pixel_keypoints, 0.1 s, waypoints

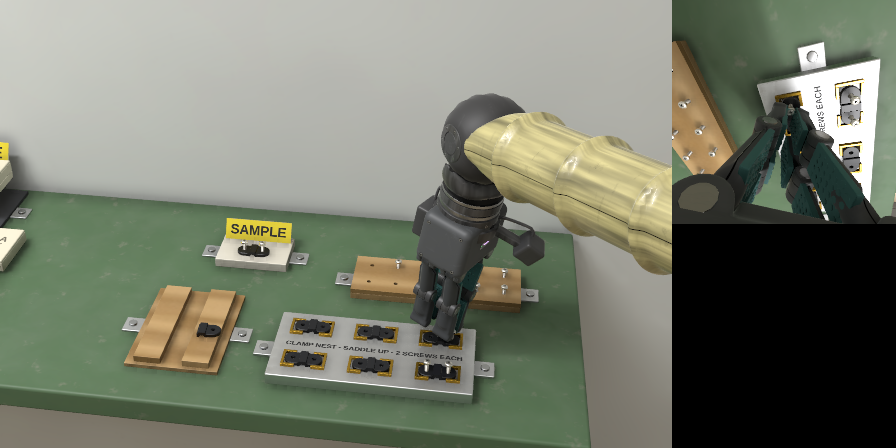R 113 98 1125, -14 78 61, -61 42 -67, 7. Camera 1533, 0 -84 -54

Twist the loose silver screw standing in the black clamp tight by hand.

R624505500611620503592643497
